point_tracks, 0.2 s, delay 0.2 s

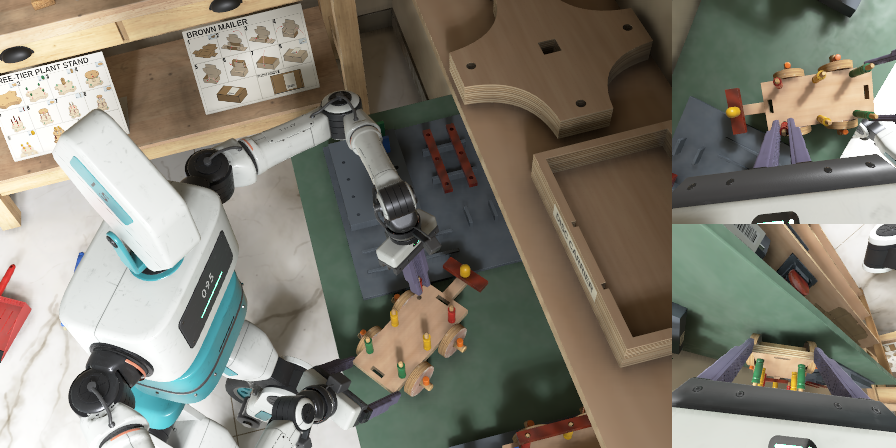R 71 315 1647, 57 -7 82, -73 -50 46, 110. L 173 124 1684, 24 65 72, -67 65 -36, 15. Base. Camera 1587, -12 -57 -81
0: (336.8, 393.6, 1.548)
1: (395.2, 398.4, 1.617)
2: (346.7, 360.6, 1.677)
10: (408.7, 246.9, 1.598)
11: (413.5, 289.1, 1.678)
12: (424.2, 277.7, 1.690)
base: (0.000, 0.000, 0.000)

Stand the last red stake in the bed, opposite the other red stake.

0: (336.7, 393.7, 1.548)
1: (393.1, 397.0, 1.618)
2: (348.4, 362.1, 1.674)
10: (409.0, 249.7, 1.607)
11: (415.1, 290.3, 1.688)
12: (423.3, 281.7, 1.698)
